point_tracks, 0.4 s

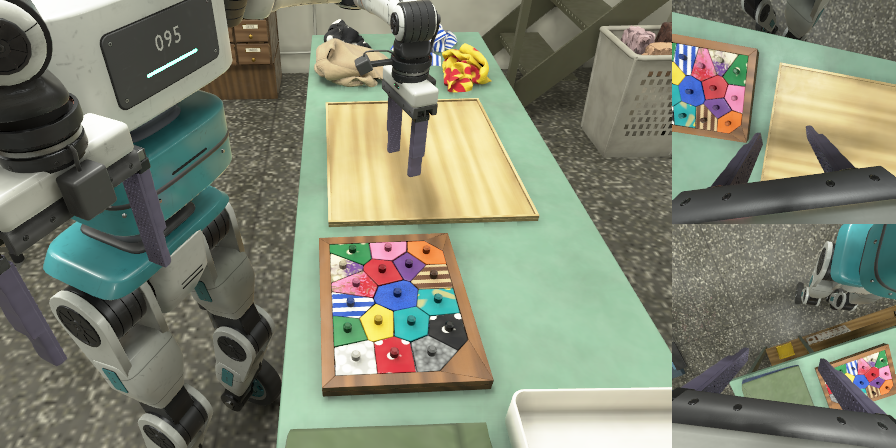R -222 72 510, 2 77 64, 46 -57 68, 128. L 131 -129 1010, 2 77 64, -34 -60 73, 80. Base. Camera 687, -2 -77 -64
0: (65.1, 197.9, 0.434)
1: (44.3, 352.5, 0.460)
2: (159.8, 250.2, 0.560)
10: (407.1, 99.3, 0.934)
11: (391.7, 143.9, 1.047)
12: (414.4, 169.9, 0.974)
base: (0.000, 0.000, 0.000)

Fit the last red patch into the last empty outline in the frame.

done
